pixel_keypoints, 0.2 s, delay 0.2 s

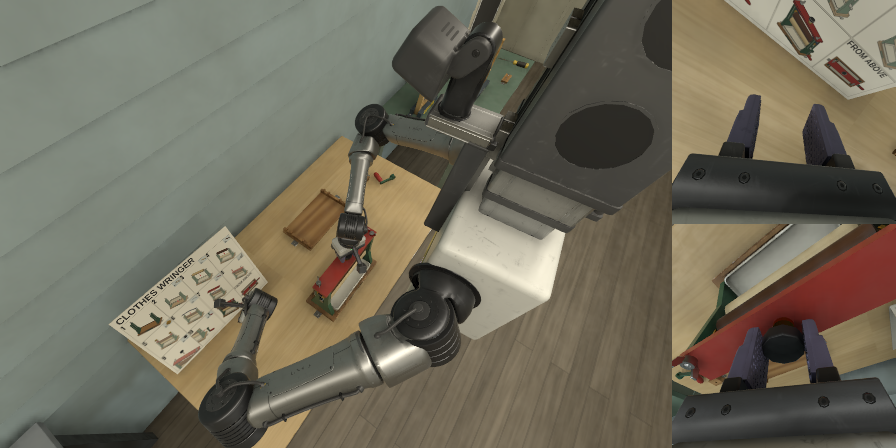R 35 98 1074, -4 52 86, -85 43 -30, 36. L -283 280 1040, -43 33 84, 23 -86 46, 44. Base. Camera 1203, 4 -53 -85

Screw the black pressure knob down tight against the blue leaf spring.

R512516500516548487503539510 L420622499415614500408643499 B500500500
